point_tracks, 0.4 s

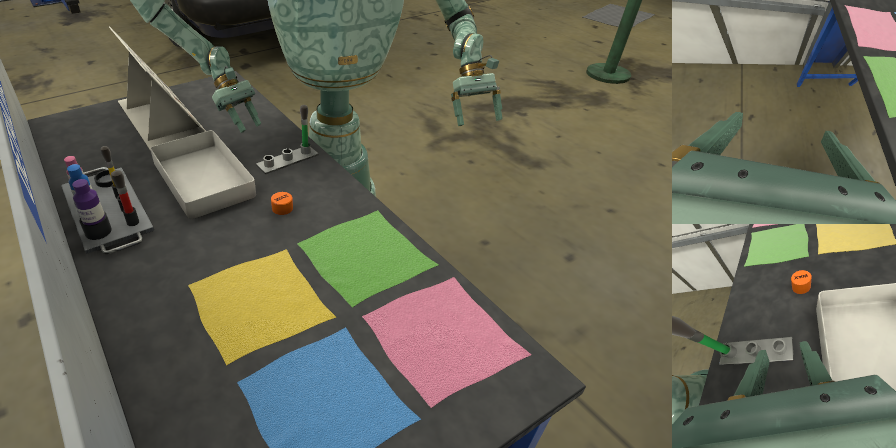R -253 -290 1503, 47 88 5, -74 43 -51, 44. L 413 -302 1478, 17 99 3, -96 17 -20, 110. Base. Camera 885, 0 -76 -65
0: (228.7, 87.1, 1.497)
1: (257.5, 120.2, 1.520)
2: (239.3, 127.4, 1.487)
10: (472.2, 76.4, 1.475)
11: (458.1, 120.7, 1.465)
12: (499.2, 115.0, 1.492)
base: (0.000, 0.000, 0.000)

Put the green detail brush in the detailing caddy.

0: (245.9, 87.1, 1.525)
1: (277.4, 115.8, 1.565)
2: (264.2, 124.6, 1.523)
10: (472.2, 76.4, 1.475)
11: (458.1, 120.8, 1.465)
12: (499.2, 115.1, 1.492)
